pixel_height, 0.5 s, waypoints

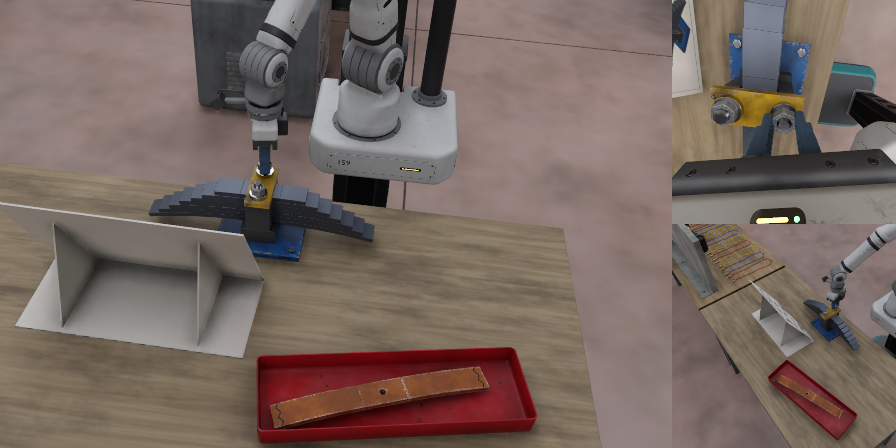R -93 899 1168, 0 100 0, -10 0 100, 24. Base. Camera 1059, 4 67 74, 100 -6 0

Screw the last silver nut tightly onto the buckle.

R264162159500555500476 B500500500
